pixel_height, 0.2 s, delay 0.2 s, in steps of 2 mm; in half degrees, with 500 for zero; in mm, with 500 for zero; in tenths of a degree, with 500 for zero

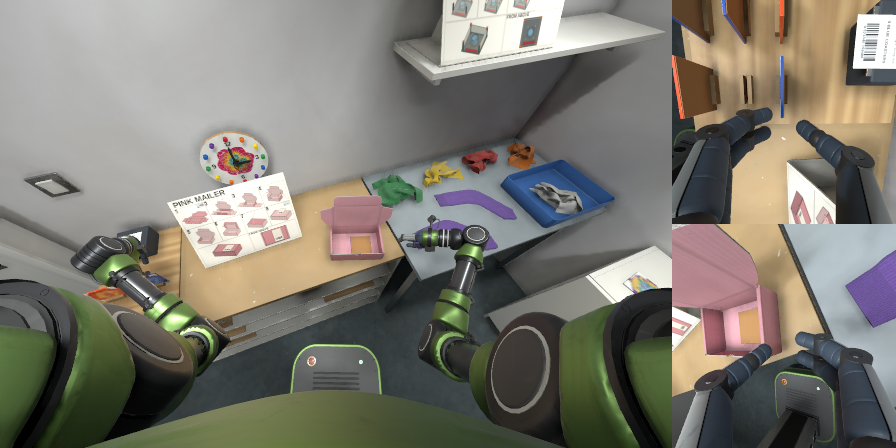R 273 765 426, -44 82 36, 88 47 3, 26, tips 0 -22 146, 12 21 147, -12 21 147. L -666 731 304, -24 97 -5, -25 -1 97, 26, tips 0 22 145, 12 -21 147, -12 -21 147. Base. Camera 1686, 0 83 55, 100 0 0

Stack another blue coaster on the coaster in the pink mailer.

R405240461500500500499t500500500i500500500m500501500 L129268480498490502500t500500500i500500500m500500500 B500500500
